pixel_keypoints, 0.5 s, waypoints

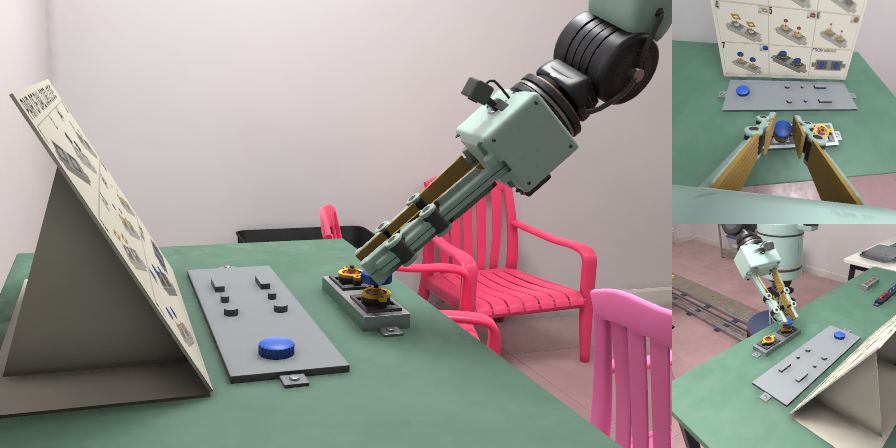R 53 36 887, -74 67 5, -12 -21 97, 33. Camera 293, 2 -98 -21

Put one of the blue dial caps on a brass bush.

R622448499546555517543548482
